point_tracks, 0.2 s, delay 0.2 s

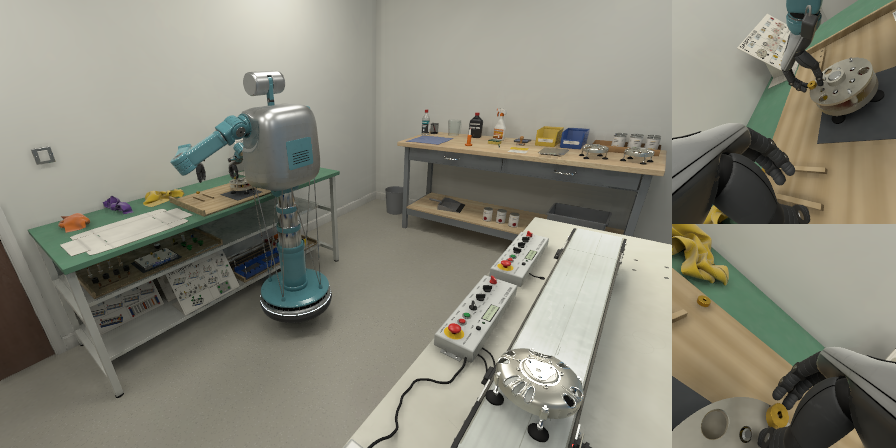R -674 -314 2344, 4 91 41, -67 -28 69, 32, tips 15 23 125, 24 70 125, 6 70 125. L -807 -268 2100, 5 91 41, 7 40 -91, 34, tips 15 -22 124, 24 -71 125, 7 -71 125. Base. Camera 739, -4 -91 -41
0: (231.3, 158.3, 2.295)
1: (236.1, 176.7, 2.326)
2: (232.4, 175.3, 2.362)
3: (0.015, 0.023, 0.125)
4: (0.024, 0.070, 0.125)
5: (0.006, 0.070, 0.125)
10: (196.4, 158.5, 2.051)
11: (199.2, 179.5, 2.075)
12: (201.7, 177.0, 2.124)
13: (0.015, -0.022, 0.124)
14: (0.024, -0.071, 0.125)
15: (0.007, -0.071, 0.125)
base: (0.000, 0.000, 0.000)

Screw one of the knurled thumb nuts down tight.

0: (231.4, 158.3, 2.296)
1: (237.5, 175.9, 2.343)
2: (231.2, 176.1, 2.345)
3: (0.016, 0.029, 0.125)
4: (0.024, 0.066, 0.125)
5: (0.006, 0.065, 0.125)
10: (196.4, 158.5, 2.051)
11: (199.2, 179.6, 2.075)
12: (201.8, 177.0, 2.125)
14: (0.024, -0.072, 0.126)
